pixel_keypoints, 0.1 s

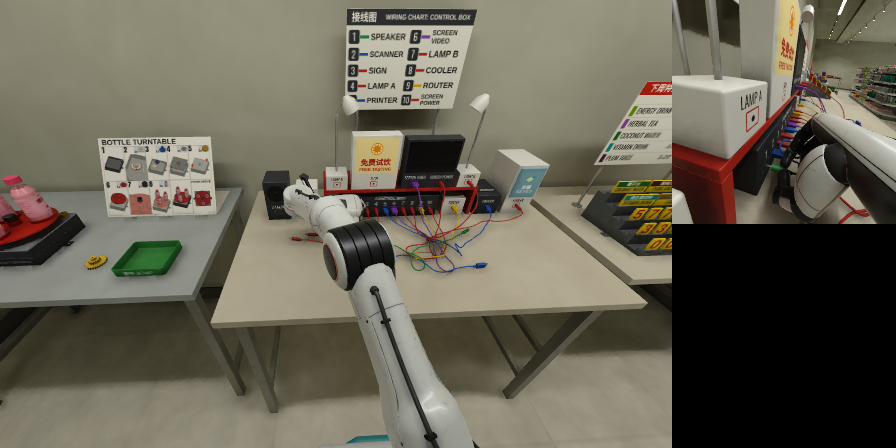R 59 -30 1023, 18 34 92, 97 -21 -12, 0, tips 23 53 155, 26 78 157, 10 64 89, -14 61 80, -31 59 73. Base. Head -3 37. Camera 622, 0 -80 -60

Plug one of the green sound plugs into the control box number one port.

R509468501510488502517485501t503515493i503486492m500500500r500500500l501500500 B500500500
